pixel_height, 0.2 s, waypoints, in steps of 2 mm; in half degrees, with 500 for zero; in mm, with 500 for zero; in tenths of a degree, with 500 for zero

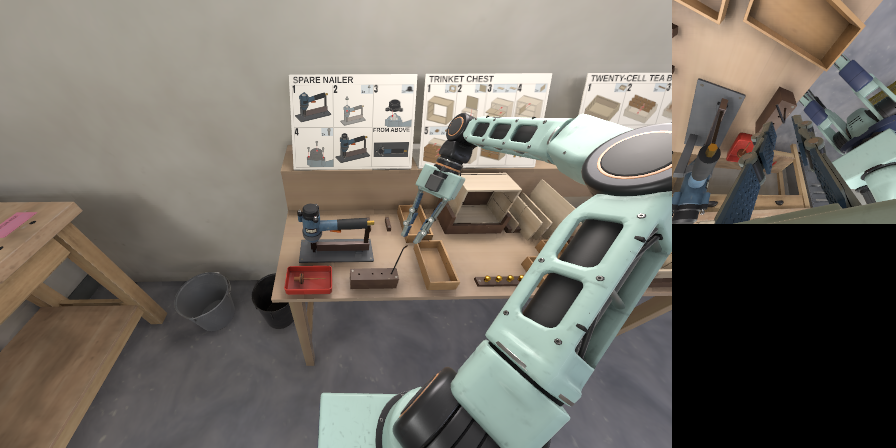R 215 485 464, -34 87 -36, 72 -1 -70, 26. Base. Camera 1472, 0 70 72, 100 0 0

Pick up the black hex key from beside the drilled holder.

R410235488500500500490 B500500500
